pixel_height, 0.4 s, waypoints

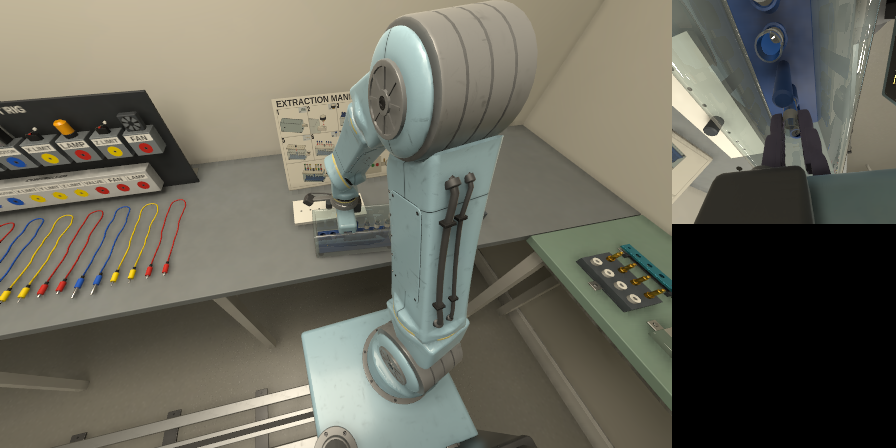R 20 521 411, 0 100 0, 11 0 -99, 15. Base. Head -15 52. Camera 608, 0 79 62, 100 0 0

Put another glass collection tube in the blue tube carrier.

R342223084500500500515 B500500500
